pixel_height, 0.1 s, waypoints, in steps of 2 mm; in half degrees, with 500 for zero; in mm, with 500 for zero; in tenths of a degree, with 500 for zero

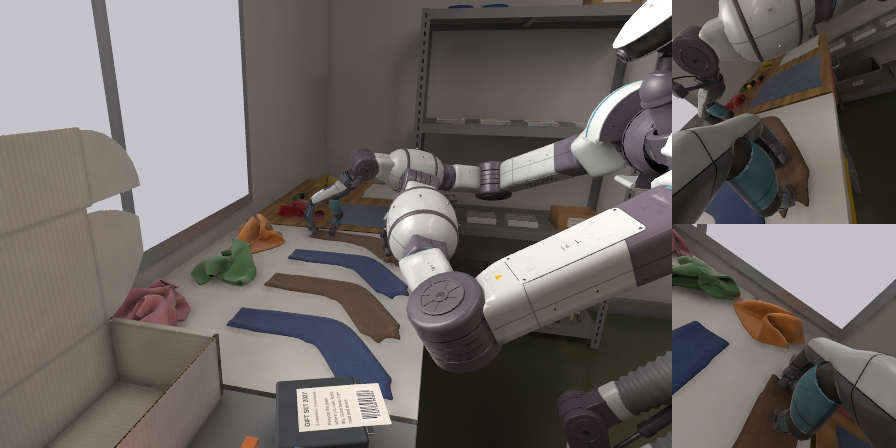R -35 452 1310, -3 100 0, -97 -3 22, 36, tips 21 31 152, 30 85 154, 6 89 154. L 181 452 1111, 0 100 2, 31 2 -95, 36, tips 22 -31 152, 30 -86 154, 6 -88 154. Base. Camera 1273, 0 31 95, 100 -1 0

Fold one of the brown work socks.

R322230409500500500466t502522494i500486497m500491498 L397254409501500500466t502478495i500515497m500510498 B500500500
